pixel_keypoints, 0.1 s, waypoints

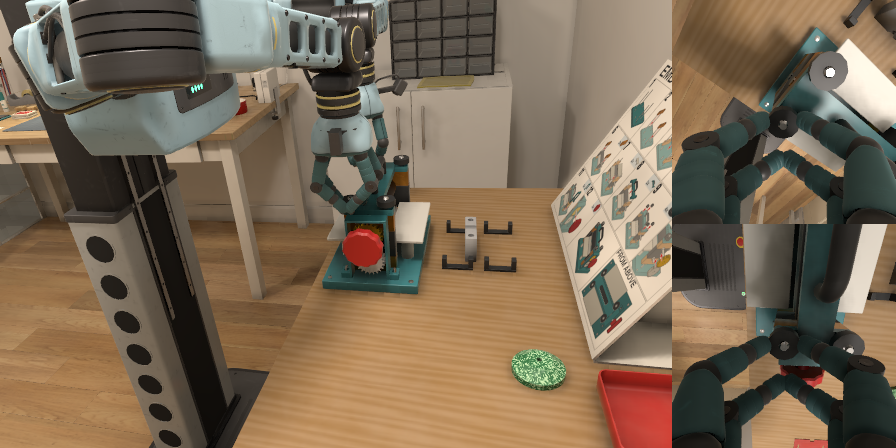R 18 -33 743, 10 88 46, 98 0 -20, 19, tips 19 -17 130, 19 18 131, -19 6 126, -19 -4 126. L 49 -117 898, 10 88 46, 39 39 -83, 19, tips 19 17 130, 19 -18 130, -19 -5 126, -19 5 126. Base. Camera 1257, -10 -88 -46

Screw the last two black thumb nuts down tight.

R495346512499458519506466504t500524489i500466481m500480488r500520488 L520296515522399523529392507t499476489i500535480m500519488r500480487 B500500500
